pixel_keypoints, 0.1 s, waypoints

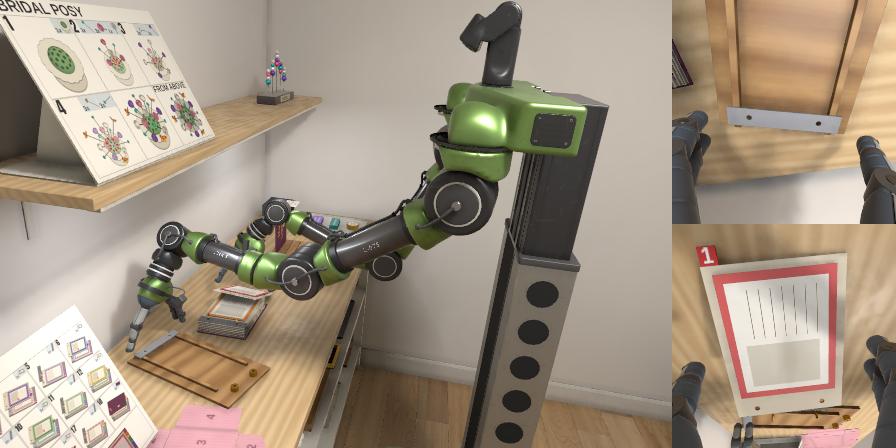R -269 177 1440, -13 99 1, 98 13 -17, 126, tips 0 -84 141, 12 82 142, -12 82 142. L -443 263 1203, -13 91 38, -45 29 -84, 126, tips 0 79 144, 12 -78 145, -12 -77 145. Base. Camera 760, 6 -93 -36

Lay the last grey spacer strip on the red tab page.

R414529502386583502432594502t500500500i500500500m500500500 L320595500297679500342637500t500499500i500500500m500500500 B500500500
